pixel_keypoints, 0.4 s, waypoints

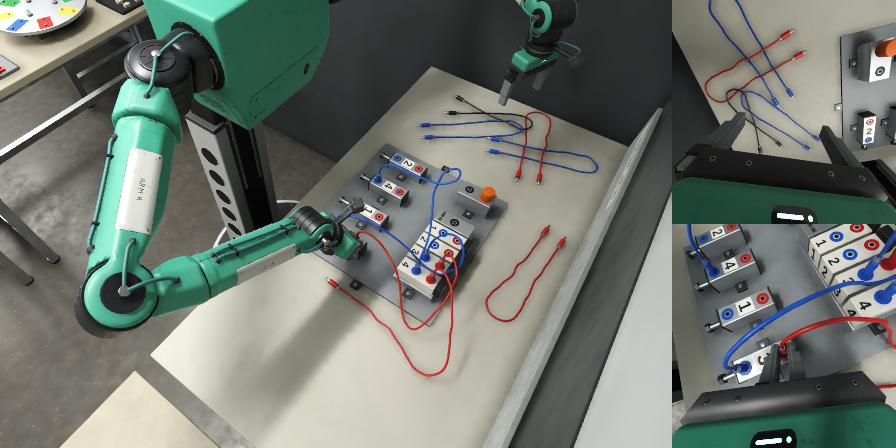R 46 40 1059, 47 15 87, 63 64 -45, 12. L 476 -340 1140, 0 57 82, -86 42 -29, 110. Base. Camera 956, -1 -57 -82

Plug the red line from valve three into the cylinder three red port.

R495519510515524507520532512 L701241499663315499700290500 B500500500
